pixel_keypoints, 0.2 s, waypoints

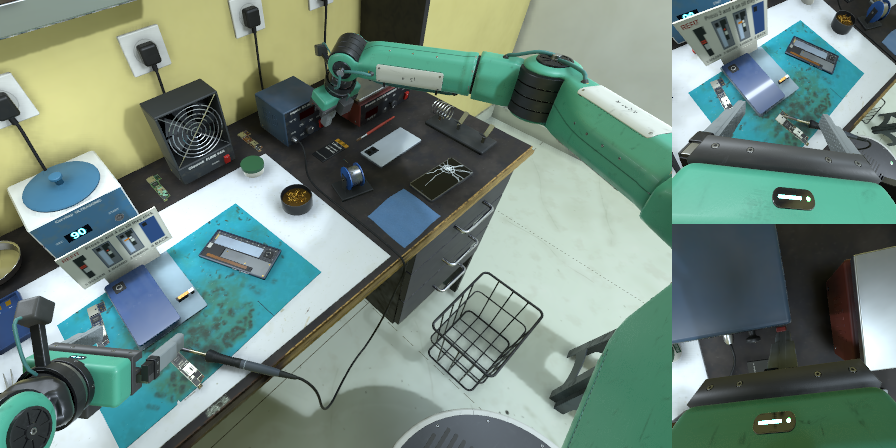R -24 -262 962, -24 37 90, 74 -52 41, 0. L -282 162 533, 8 -11 99, 100 7 -7, 110. Base. Camera 621, -2 -63 -77

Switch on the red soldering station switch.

R501295501484348499493341503 L234737500 B500500500
